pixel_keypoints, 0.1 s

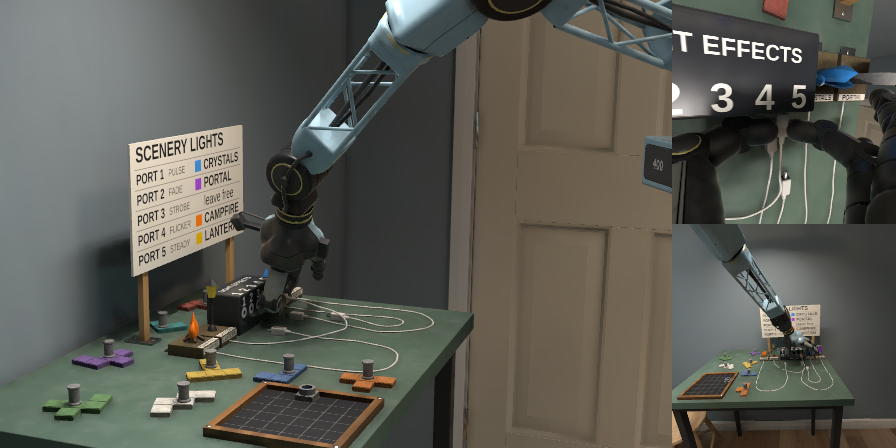R -91 127 1650, -13 78 62, 33 -55 76, 7, tips 0 -18 157, 30 94 176, 0 12 160, -30 95 177. Camera 465, 1 -98 -18

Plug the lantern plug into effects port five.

R449529502440614504444603500t500512494i500500500m500479487r500500500
